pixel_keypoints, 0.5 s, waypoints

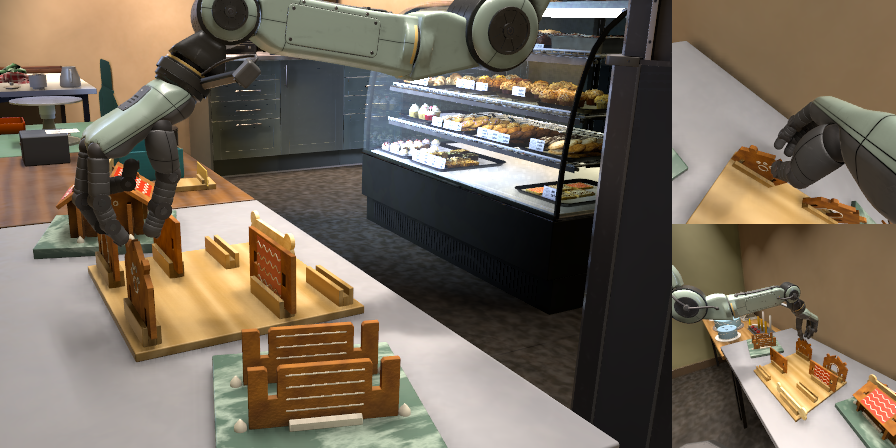R -229 2 785, -1 96 29, -88 13 -45, 18, tips 19 38 148, 30 75 150, 8 74 150, -13 49 79. Camera 371, 1 -96 -29

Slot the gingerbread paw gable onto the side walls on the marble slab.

R294395514315545511288551516t500503500i500496500m500496500r500500501
